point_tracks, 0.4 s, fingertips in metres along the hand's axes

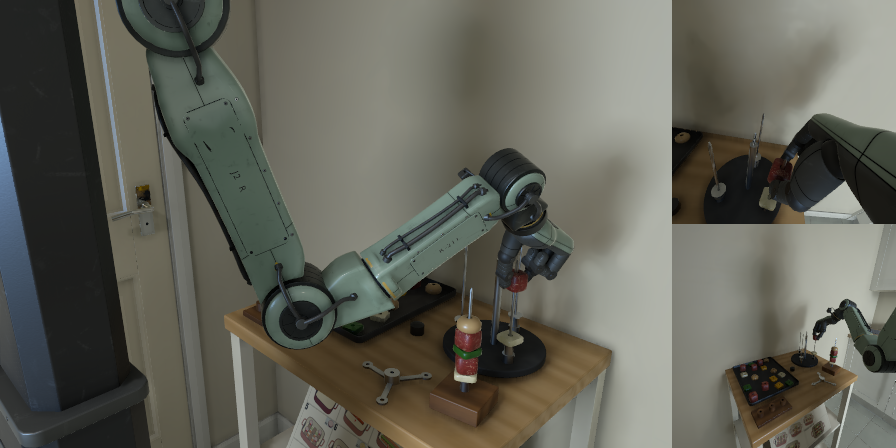R 315 92 964, -13 80 59, 90 -15 40, 15, tips 20 33 148, 21 80 150, 8 54 76, -13 52 67. Base. Camera 584, -1 -95 -32
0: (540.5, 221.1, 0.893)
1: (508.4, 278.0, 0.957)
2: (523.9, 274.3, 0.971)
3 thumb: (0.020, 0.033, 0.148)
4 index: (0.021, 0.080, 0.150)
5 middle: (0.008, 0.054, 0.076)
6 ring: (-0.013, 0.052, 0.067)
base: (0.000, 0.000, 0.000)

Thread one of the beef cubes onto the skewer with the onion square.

0: (535.4, 265.7, 0.918)
1: (508.0, 317.4, 0.985)
2: (516.7, 314.9, 0.993)
3 thumb: (0.021, 0.043, 0.146)
4 index: (0.022, 0.071, 0.148)
